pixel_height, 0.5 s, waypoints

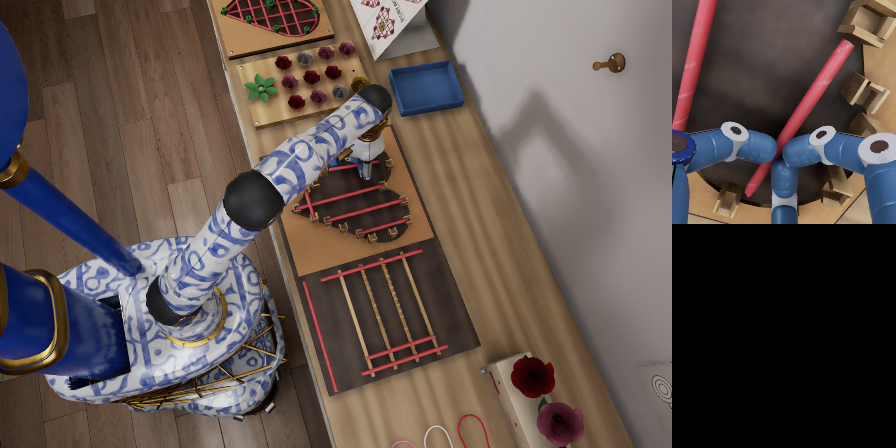R 120 1062 546, 0 100 0, -20 0 98, 4, tips 0 -14 132, 7 4 133, -7 4 133. Base. Camera 1092, 5 94 34, 100 -6 0

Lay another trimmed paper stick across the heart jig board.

R359153071500547500496t500503498i496497496m505497496 B500500500
